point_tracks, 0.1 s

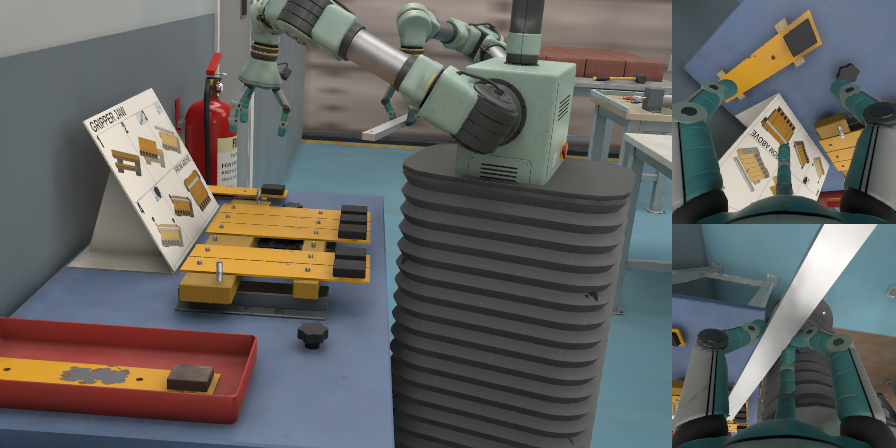R 174 -256 1954, -5 95 30, 92 16 -36, 21, tips 0 -30 147, 9 10 142, -7 10 142. L -186 -223 1764, -19 93 32, 98 20 -2, 113, tips 0 65 147, 56 -32 147, -56 -32 147. Base. Camera 516, 5 -95 -30
0: (408.8, 71.3, 1.918)
1: (397.2, 119.1, 1.961)
2: (412.8, 121.0, 1.947)
3: (0.000, -0.030, 0.147)
4: (0.009, 0.010, 0.142)
5: (-0.007, 0.010, 0.142)
10: (260.5, 70.7, 1.726)
11: (281.2, 129.6, 1.763)
12: (223.3, 117.7, 1.766)
13: (0.000, 0.065, 0.147)
14: (0.056, -0.032, 0.147)
15: (-0.056, -0.032, 0.147)
base: (0.000, 0.000, 0.000)

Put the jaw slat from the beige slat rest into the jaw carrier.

0: (409.1, 70.6, 1.918)
1: (400.3, 118.7, 1.958)
2: (410.0, 119.9, 1.949)
3: (0.000, 0.006, 0.127)
4: (0.009, -0.013, 0.135)
5: (-0.007, -0.013, 0.135)
10: (262.1, 82.4, 1.777)
11: (288.6, 136.9, 1.811)
12: (231.4, 132.4, 1.816)
13: (0.000, 0.064, 0.147)
14: (0.056, -0.033, 0.146)
15: (-0.055, -0.032, 0.147)
